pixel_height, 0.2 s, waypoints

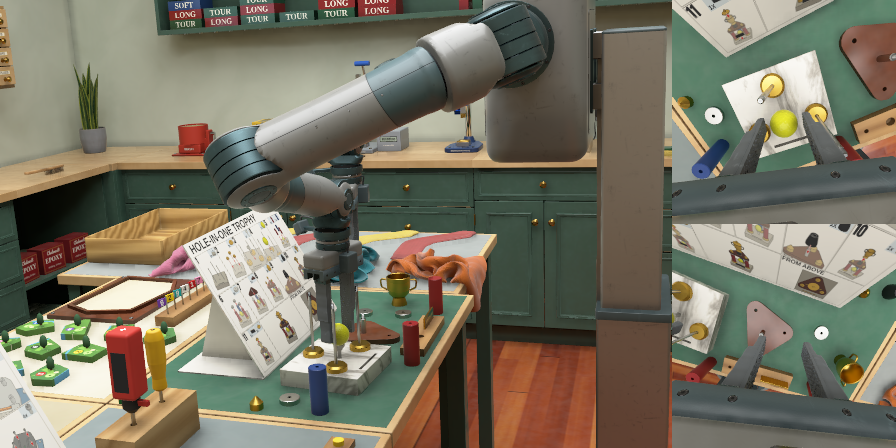R 6 474 1767, 0 100 0, 16 0 99, 56. L -30 552 1521, 0 100 0, 59 0 81, 57. Base. Camera 642, -1 22 98, 100 6 0

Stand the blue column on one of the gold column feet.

R351256168 L335307136500499500500 B500500500
